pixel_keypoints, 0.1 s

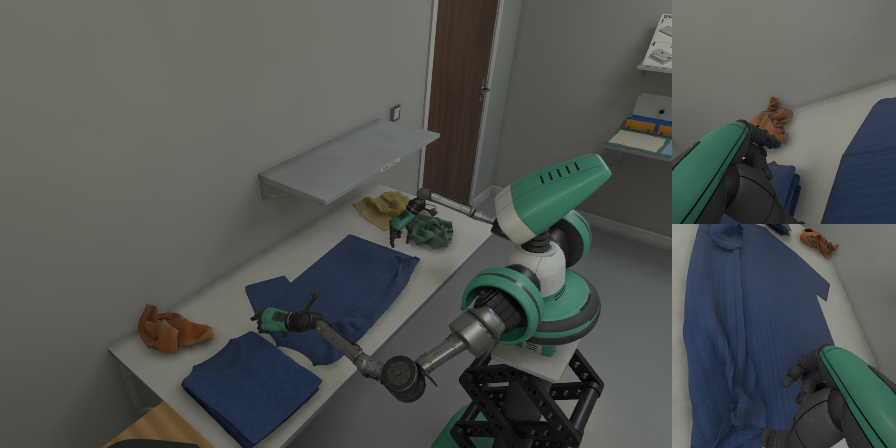R 260 76 1922, 3 84 54, -93 23 -30, 32, tips 15 14 124, 15 79 125, 6 44 74, -10 40 66, -22 40 60. L -218 332 1545, -32 56 77, 89 46 4, 71, tips 15 12 123, 15 -104 124, 6 -44 74, -10 -40 66, -21 -39 60. Base. Camera 1170, -2 -85 -53

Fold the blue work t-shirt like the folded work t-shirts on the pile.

R564489500570523501556529499t500500500i500500500m500500500r500500500l500500500 L439615531447651523421636527t500499500i500500500m500500500r500500500l500500500 B500500500
